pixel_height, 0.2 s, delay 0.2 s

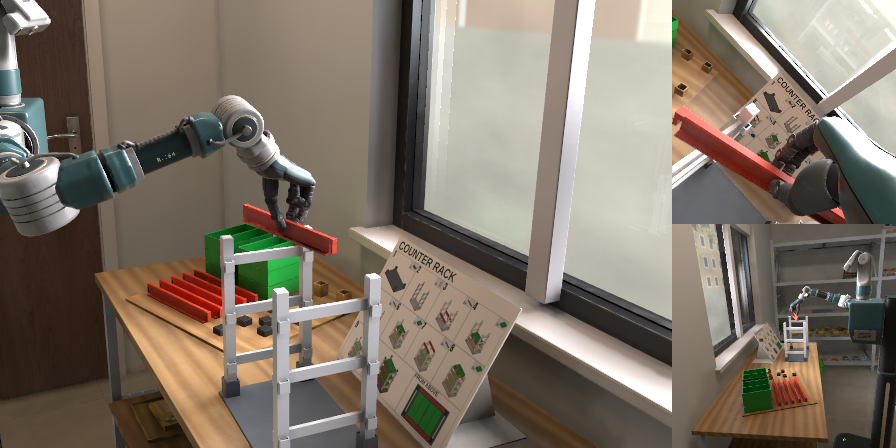R -81 395 1261, 2 100 1, 76 -2 65, 5, tips 15 37 124, 24 57 125, 7 57 125, -10 43 56, -22 42 51. Base. Camera 776, 1 30 95, 100 -2 0

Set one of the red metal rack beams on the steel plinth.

R302255331500531500495t501515495i498493497m499492496r500499500l500500500
